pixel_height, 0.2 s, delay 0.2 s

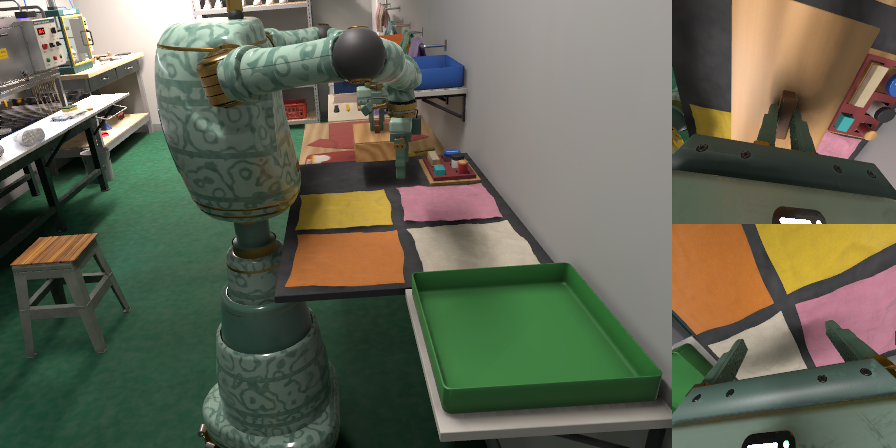R 131 414 1214, 0 100 0, 18 0 98, 110. L 96 417 1602, -1 100 0, 100 1 1, 18. Base. Camera 583, -3 42 91, 100 7 0

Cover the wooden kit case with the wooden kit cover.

R401164170 L385125167500500500482
